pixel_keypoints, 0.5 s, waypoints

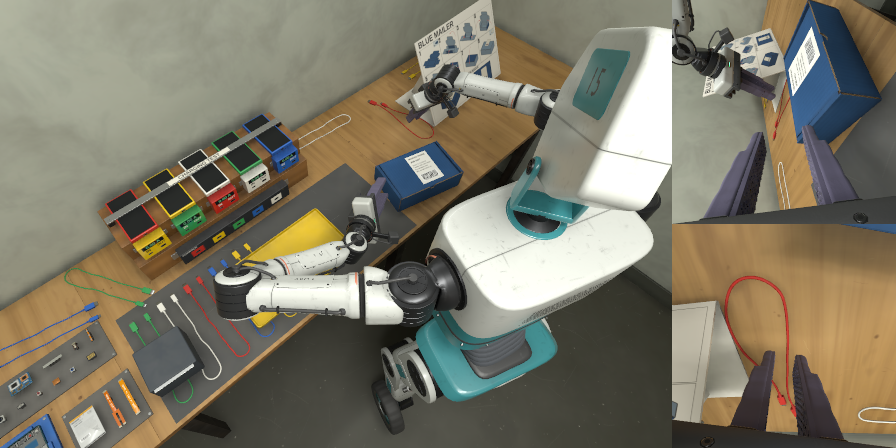R 269 -373 1373, -19 15 97, -88 41 -23, 20. L 130 -98 1112, 36 -60 72, 19 80 57, 40. Base. Camera 1049, -1 -52 -85

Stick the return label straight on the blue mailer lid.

R587336537579353534569359534 L532483500 B500500500
